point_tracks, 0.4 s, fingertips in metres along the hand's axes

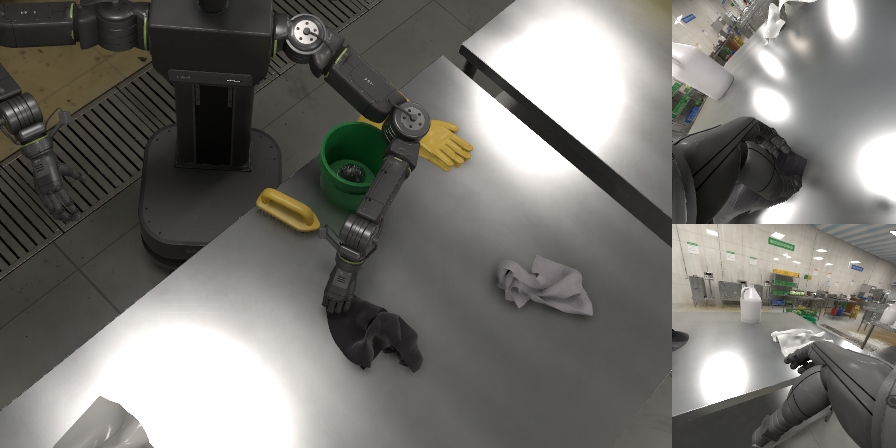R -533 -57 1737, 46 49 74, 3 82 -56, 81, tips 13 -10 103, 18 89 104, 3 90 105, -11 90 102, -24 88 86. L -8 165 1938, -7 38 92, 34 -86 38, 29, tips 12 -19 104, 18 -60 106, 4 -60 106, -10 -60 103, -24 -62 92. Camera 1811, 13 -44 -89
0: (35.8, 164.2, 1.648)
1: (81.1, 176.3, 1.765)
2: (74.1, 215.5, 1.709)
3 thumb: (0.013, -0.010, 0.103)
4 index: (0.018, 0.089, 0.104)
5 middle: (0.003, 0.090, 0.105)
6 ring: (-0.011, 0.090, 0.102)
7 little: (-0.024, 0.088, 0.086)
10: (335.1, 278.1, 1.828)
11: (335.0, 285.2, 1.948)
12: (327.7, 304.1, 1.929)
13 thumb: (0.012, -0.019, 0.104)
14 index: (0.018, -0.060, 0.106)
15 middle: (0.004, -0.060, 0.106)
16 ring: (-0.010, -0.060, 0.103)
17 little: (-0.024, -0.062, 0.092)

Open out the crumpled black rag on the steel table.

0: (35.8, 164.0, 1.648)
1: (81.0, 176.2, 1.765)
2: (74.1, 215.4, 1.709)
10: (335.2, 278.1, 1.828)
11: (334.0, 287.9, 1.945)
12: (328.8, 301.3, 1.932)
13 thumb: (0.012, -0.025, 0.104)
14 index: (0.018, -0.049, 0.106)
15 middle: (0.004, -0.053, 0.105)
16 ring: (-0.010, -0.051, 0.103)
17 little: (-0.023, -0.053, 0.092)
